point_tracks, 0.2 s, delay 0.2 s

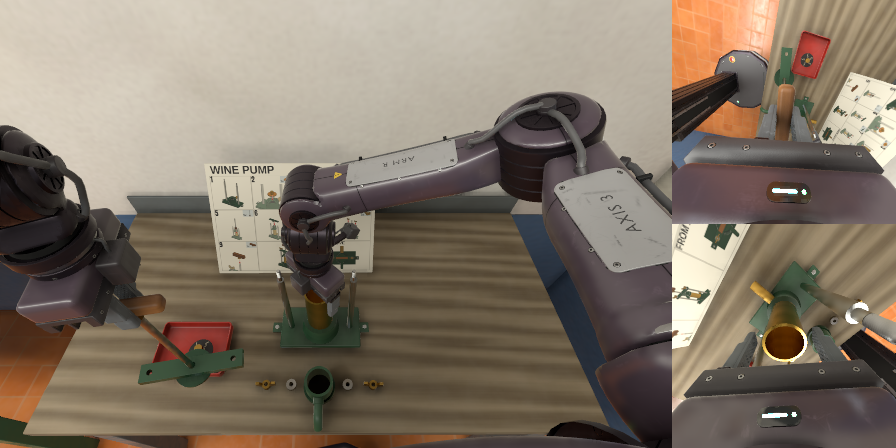R -39 147 670, 0 64 77, 71 54 -46, 80. L -248 103 391, 0 64 77, -17 -76 63, 19. Base. Head -10 50. Camera 779, 0 -64 -77
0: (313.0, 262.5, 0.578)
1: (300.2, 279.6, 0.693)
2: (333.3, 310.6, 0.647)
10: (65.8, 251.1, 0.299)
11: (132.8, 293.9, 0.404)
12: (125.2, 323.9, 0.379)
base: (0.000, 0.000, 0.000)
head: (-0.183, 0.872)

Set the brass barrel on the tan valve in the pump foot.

0: (313.4, 261.7, 0.574)
1: (300.4, 279.0, 0.689)
2: (333.8, 310.1, 0.643)
10: (64.2, 249.9, 0.297)
11: (130.2, 300.3, 0.395)
12: (126.3, 315.7, 0.383)
